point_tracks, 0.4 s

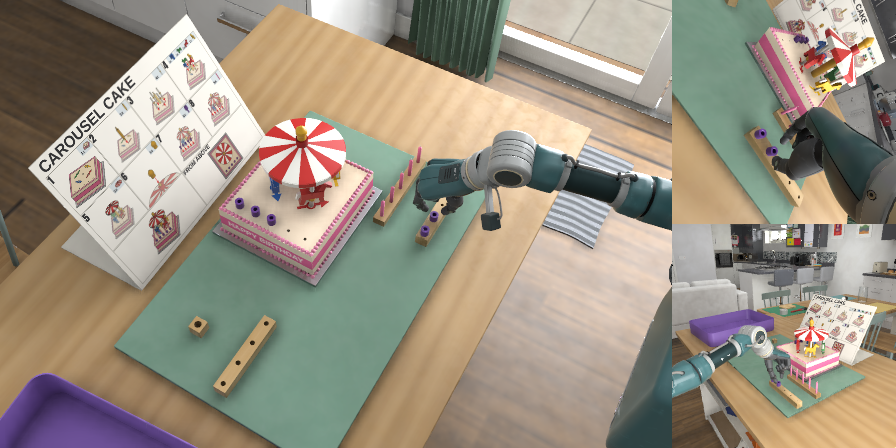R 183 -29 1322, 5 39 92, -98 -15 12, 11, tips 15 29 125, 15 66 125, 6 44 74, -10 40 66, -22 39 60. Base. Camera 1143, 0 -57 -82
0: (439.7, 178.5, 1.212)
1: (442.8, 208.6, 1.320)
2: (426.0, 206.2, 1.324)
3: (0.015, 0.029, 0.125)
4: (0.015, 0.066, 0.125)
5: (0.006, 0.044, 0.074)
6: (-0.010, 0.040, 0.066)
7: (-0.022, 0.039, 0.060)
base: (0.000, 0.000, 0.000)

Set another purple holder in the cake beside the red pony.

0: (438.9, 183.0, 1.221)
1: (442.7, 212.7, 1.330)
2: (424.6, 210.0, 1.334)
3: (0.015, 0.027, 0.125)
4: (0.015, 0.067, 0.125)
5: (0.006, 0.044, 0.073)
7: (-0.021, 0.039, 0.059)
